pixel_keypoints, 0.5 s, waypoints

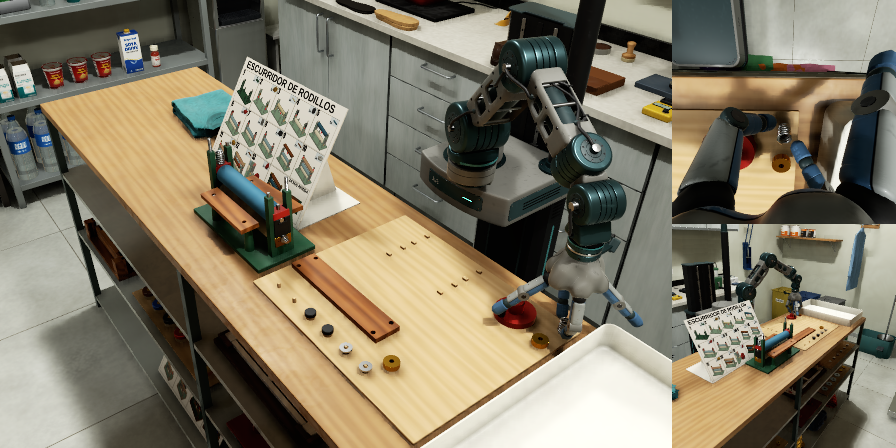R 426 180 1219, 0 82 57, -14 56 -82, 35, tips 0 -27 157, 124 0 138, 0 27 157, -124 0 138. Base. Camera 875, 0 -83 -56

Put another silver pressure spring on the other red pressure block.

R739567500725632496728655505t500507500i500500499m500493500r499500500 B500500500
